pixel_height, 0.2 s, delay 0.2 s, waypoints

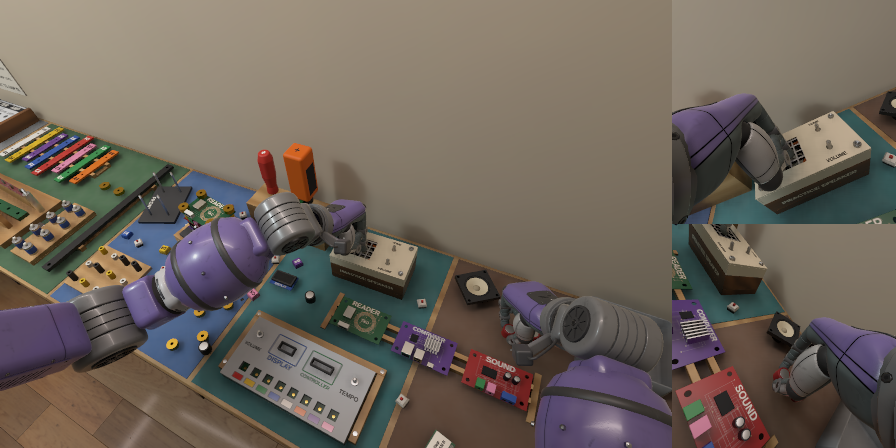R 240 595 291, 0 100 1, -7 -1 100, 5, tips 15 34 124, 15 61 125, 6 45 62, -11 43 56. L 9 555 453, 27 96 3, -43 15 -89, 0, tips 21 -42 81, 18 -42 122, 6 -44 75, -10 -40 67. Base. Camera 630, -5 74 68, 100 7 0

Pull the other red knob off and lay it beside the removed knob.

R505334015499499500495t502519494i503482493m500500500r500500500 L361250058498500502500t500498499i496492502m500500500r500500500 B500500500
